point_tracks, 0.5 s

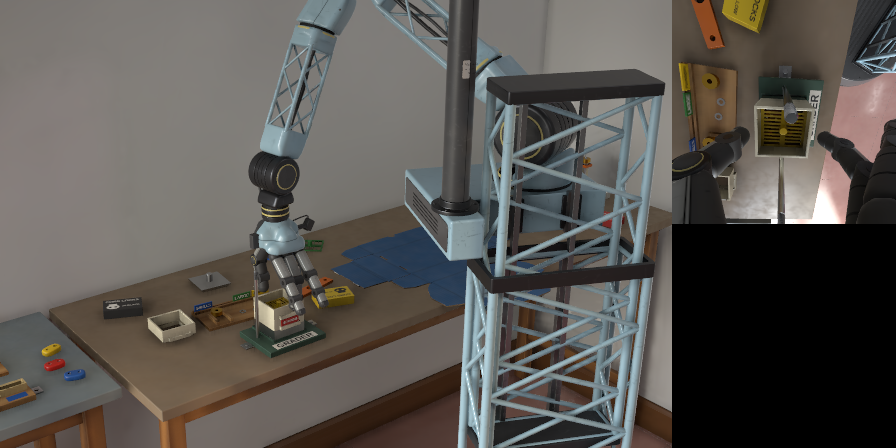R -128 150 2197, 1 93 36, 61 28 -74, 92, tips 0 -59 176, 30 125 157, 0 56 178, -30 125 157. Base. Camera 1078, 0 -93 -38
0: (275.5, 240.5, 2.154)
1: (263.1, 282.6, 2.238)
2: (292.0, 299.3, 2.156)
3: (0.000, -0.059, 0.176)
4: (0.030, 0.125, 0.157)
5: (0.000, 0.056, 0.178)
6: (-0.030, 0.125, 0.157)
base: (0.000, 0.000, 0.000)

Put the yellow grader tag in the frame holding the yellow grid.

0: (275.2, 237.0, 2.151)
1: (262.9, 279.4, 2.235)
2: (291.8, 295.8, 2.153)
4: (0.030, 0.125, 0.156)
6: (-0.030, 0.124, 0.157)
